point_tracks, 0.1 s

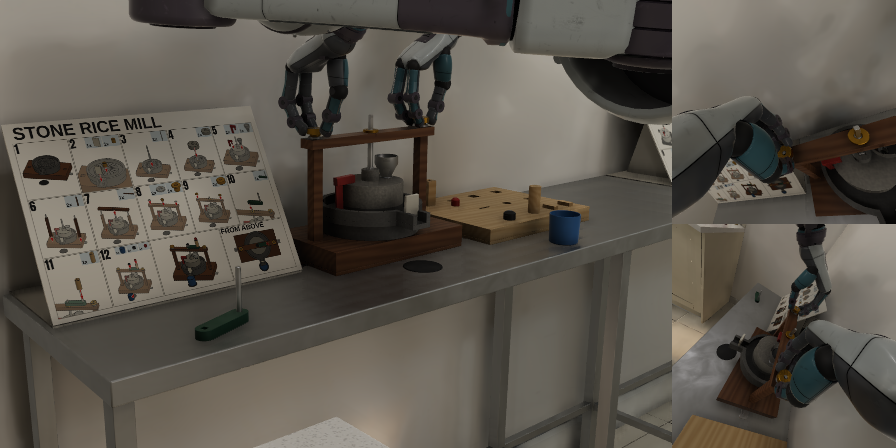R 161 -202 1543, 0 97 24, -84 13 -52, 18, tips 21 38 153, 33 75 154, 9 78 154. L -34 -167 1390, -2 97 24, 80 16 -58, 17, tips 23 -39 153, 35 -76 154, 9 -77 154. Base. Camera 419, 0 -97 -25
0: (423.5, 48.8, 1.514)
1: (429.6, 114.0, 1.553)
2: (413.4, 115.3, 1.533)
3: (0.021, 0.038, 0.153)
4: (0.033, 0.075, 0.154)
5: (0.009, 0.078, 0.154)
10: (316.0, 50.4, 1.361)
11: (323.8, 124.4, 1.379)
12: (306.3, 122.4, 1.401)
13: (0.023, -0.039, 0.153)
14: (0.035, -0.076, 0.154)
15: (0.009, -0.077, 0.154)
base: (0.000, 0.000, 0.000)

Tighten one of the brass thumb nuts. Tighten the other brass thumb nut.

0: (423.5, 49.4, 1.514)
1: (427.1, 114.9, 1.547)
2: (415.9, 115.4, 1.539)
3: (0.025, 0.065, 0.143)
4: (0.031, 0.062, 0.149)
5: (0.008, 0.064, 0.148)
10: (315.0, 50.4, 1.359)
11: (319.1, 124.2, 1.381)
12: (310.1, 122.8, 1.397)
13: (0.024, -0.066, 0.143)
14: (0.032, -0.062, 0.150)
15: (0.008, -0.063, 0.148)
